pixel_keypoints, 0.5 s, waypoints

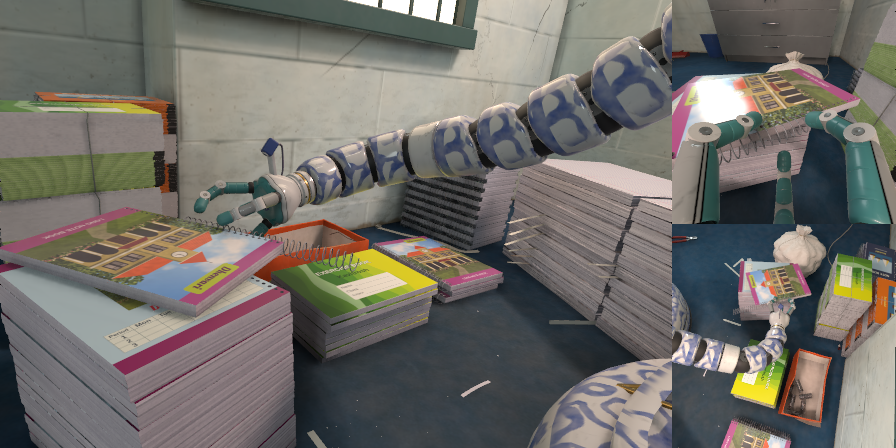R -181 -1 660, -71 36 -60, -58 18 79, 56, tips 0 -36 147, 31 18 147, -31 18 147. Camera 480, 9 -94 -33

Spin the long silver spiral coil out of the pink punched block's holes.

R460459517409488527392501522t500500500i500500500m500500500
